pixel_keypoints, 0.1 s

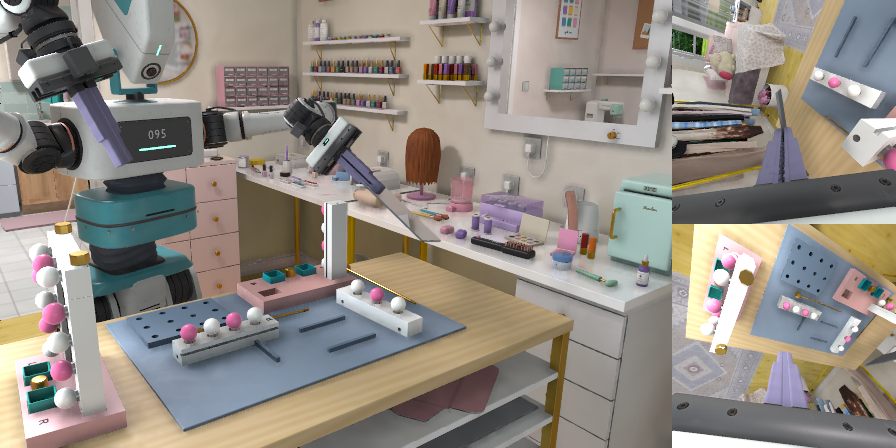R -325 -101 870, 43 88 21, 60 -45 66, 0. L 88 -78 1245, 66 68 -32, -62 74 27, 3. Base. Camera 503, 1 -96 -27

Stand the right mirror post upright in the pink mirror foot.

R245289500279404498292396502 L514402530548458534553450537 B500500500
